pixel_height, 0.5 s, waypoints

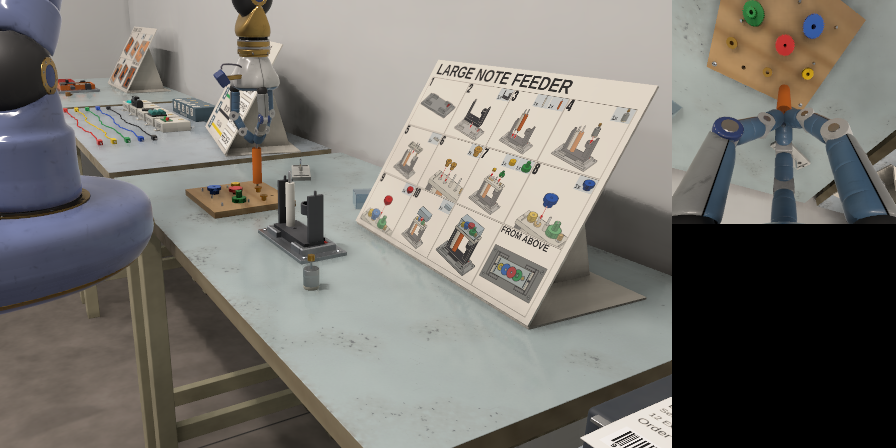R -151 227 1212, 0 100 0, -46 0 89, 0, tips 0 -9 146, 7 4 146, -6 3 146. Base. Camera 340, 0 32 95, 100 -1 0

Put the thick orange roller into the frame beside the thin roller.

R265113161500500500501t500510494i486493491m513493491 B500500500
